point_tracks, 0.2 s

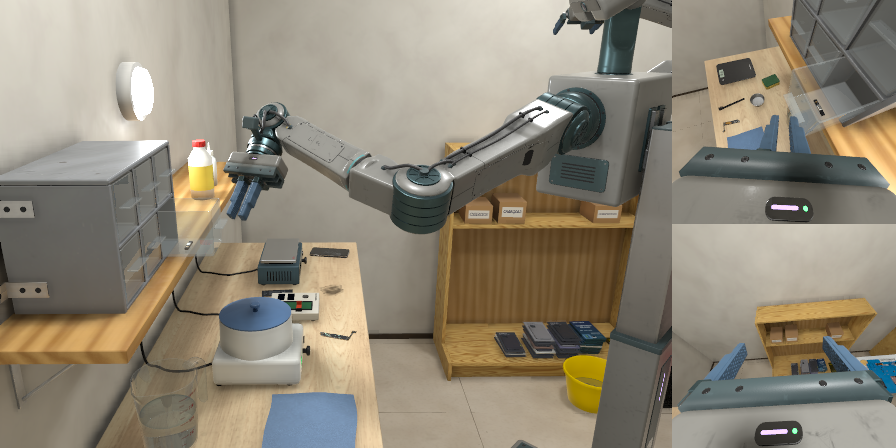R 792 -645 1854, 0 19 98, 100 -2 0, 110. L -183 -22 1046, -29 86 -42, -92 -12 38, 15. Camera 1590, 0 -95 -32
0: (589.1, 8.4, 1.737)
1: (553.6, 29.4, 1.854)
2: (592.7, 28.8, 1.854)
10: (259.5, 159.0, 1.096)
11: (229.6, 210.0, 1.052)
12: (245.3, 212.2, 1.039)

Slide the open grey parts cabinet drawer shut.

0: (589.1, 8.4, 1.737)
1: (553.5, 29.4, 1.854)
2: (592.6, 28.8, 1.854)
10: (257.7, 158.8, 1.096)
11: (227.8, 209.9, 1.053)
12: (243.4, 212.0, 1.039)
